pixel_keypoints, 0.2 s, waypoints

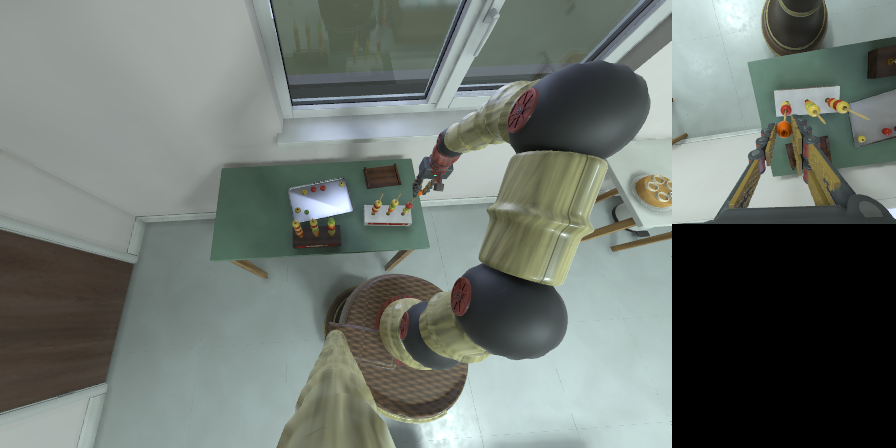R 325 -129 921, 0 35 94, -100 -5 2, 23. Base. Camera 1083, 0 -36 -93

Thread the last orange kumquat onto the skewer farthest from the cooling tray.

R591430534584455531576454530 B500500500
